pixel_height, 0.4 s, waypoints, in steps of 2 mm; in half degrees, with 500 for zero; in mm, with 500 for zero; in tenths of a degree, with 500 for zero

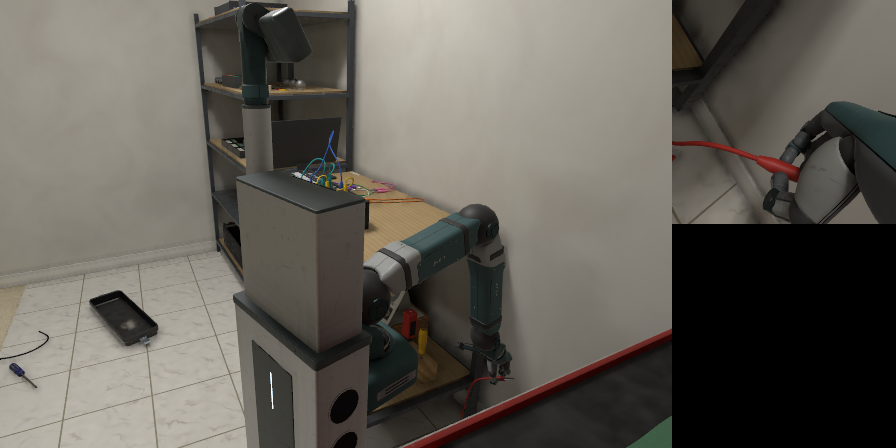R 498 912 1087, 8 99 -10, 73 1 68, 3, tips 17 33 107, 18 58 108, 7 45 64. Base. Camera 1339, 0 35 94, 100 0 0

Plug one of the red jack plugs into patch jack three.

R501361249500500500497t500503499i500496498m500500500
